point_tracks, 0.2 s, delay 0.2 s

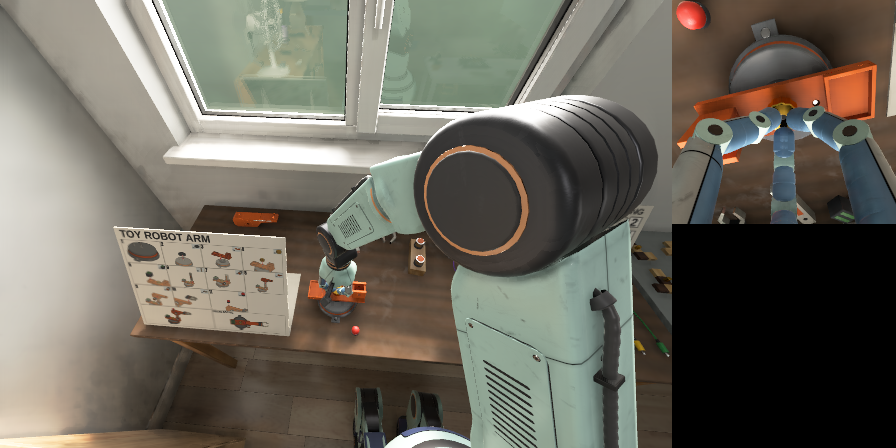R 3 179 686, -2 62 78, -66 -59 46, 7, tips 0 -12 147, 10 6 147, -10 6 147. Base. Camera 724, 0 -63 -78
0: (337.2, 265.4, 0.592)
1: (339.4, 289.4, 0.680)
2: (333.1, 282.7, 0.692)
3: (0.000, -0.012, 0.147)
4: (0.010, 0.006, 0.147)
5: (-0.010, 0.006, 0.147)
base: (0.000, 0.000, 0.000)

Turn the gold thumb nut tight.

0: (336.9, 265.4, 0.592)
1: (341.0, 286.1, 0.686)
2: (331.5, 285.9, 0.686)
